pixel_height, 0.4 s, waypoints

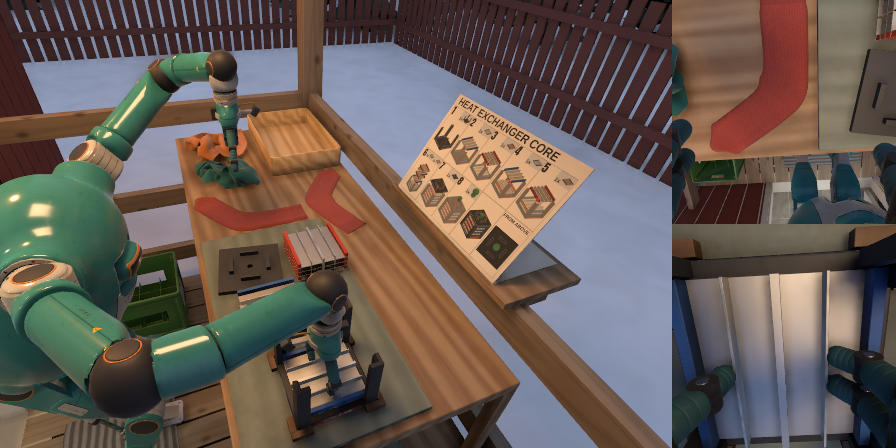R 6 722 445, 0 100 0, -37 0 93, 65, tips 0 -44 145, 12 38 147, -12 39 147. L -264 526 981, 0 100 0, 26 0 -96, 126, tips 0 75 145, 12 -74 147, -12 -74 147. Camera 770, 3 61 79, 100 -4 0

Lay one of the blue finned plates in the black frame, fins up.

R323355092499499499516t500494500i500510500m500510500 L232152244
